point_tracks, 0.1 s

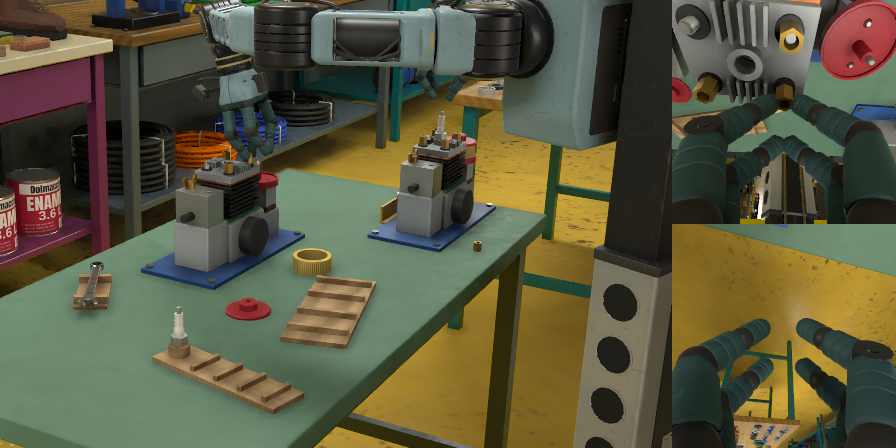R 217 -274 2176, 4 81 58, -97 -10 21, 19, tips 19 -18 131, 19 17 131, -19 17 131, -19 -17 131. L -133 -126 1799, 24 95 20, 39 -29 87, 8, tips 19 12 131, 19 -12 131, -19 -6 129, -19 6 129. Base. Camera 648, 3 -95 -32
0: (442.6, 34.8, 2.107)
1: (450.8, 89.4, 2.172)
2: (432.0, 87.9, 2.180)
3: (0.019, -0.018, 0.131)
4: (0.019, 0.017, 0.131)
5: (-0.019, 0.017, 0.131)
6: (-0.019, -0.017, 0.131)
10: (237.8, 78.6, 1.774)
11: (259.9, 146.2, 1.811)
12: (252.3, 150.0, 1.786)
13: (0.019, 0.012, 0.131)
14: (0.019, -0.012, 0.131)
15: (-0.019, -0.006, 0.129)
16: (-0.019, 0.006, 0.129)
base: (0.000, 0.000, 0.000)

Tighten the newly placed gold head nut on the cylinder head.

0: (442.9, 34.6, 2.107)
1: (451.0, 89.2, 2.172)
2: (432.4, 87.8, 2.180)
10: (243.0, 77.7, 1.783)
11: (257.0, 148.5, 1.795)
12: (246.1, 149.7, 1.786)
13: (0.019, 0.005, 0.127)
14: (0.019, 0.001, 0.126)
15: (-0.019, 0.000, 0.125)
16: (-0.019, 0.000, 0.125)
